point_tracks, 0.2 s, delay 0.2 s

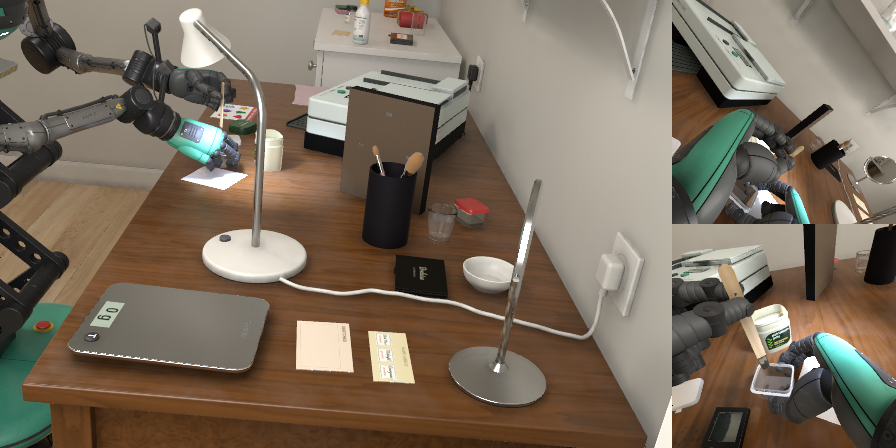R -235 -136 1510, 17 39 91, 95 18 -25, 32, tips 15 21 124, 24 67 125, 7 68 125, -10 43 56, -22 42 51. L -229 -256 1477, 49 50 -72, -86 13 -50, 0, tips 15 -42 124, 23 -54 125, 6 -54 125, -11 -43 56, -22 -42 51. Base. Camera 529, 9 -91 -41
0: (199.7, 125.8, 1.401)
1: (207.7, 153.7, 1.517)
2: (231.0, 157.8, 1.503)
3: (0.015, 0.021, 0.124)
4: (0.024, 0.067, 0.125)
5: (0.007, 0.068, 0.125)
6: (-0.010, 0.043, 0.056)
7: (-0.022, 0.042, 0.051)
10: (198.3, 72.9, 1.563)
11: (215.2, 94.4, 1.472)
12: (224.6, 94.0, 1.482)
13: (0.015, -0.042, 0.124)
14: (0.023, -0.054, 0.125)
15: (0.006, -0.054, 0.125)
16: (-0.011, -0.043, 0.056)
17: (-0.022, -0.042, 0.051)
base: (0.000, 0.000, 0.000)

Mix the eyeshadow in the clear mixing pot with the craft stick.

0: (199.7, 126.0, 1.401)
1: (210.9, 154.4, 1.515)
2: (227.7, 157.3, 1.505)
3: (0.016, 0.042, 0.119)
4: (0.023, 0.058, 0.123)
5: (0.006, 0.059, 0.121)
6: (-0.010, 0.042, 0.056)
7: (-0.021, 0.042, 0.051)
13: (0.016, -0.058, 0.118)
14: (0.022, -0.047, 0.122)
15: (0.005, -0.046, 0.122)
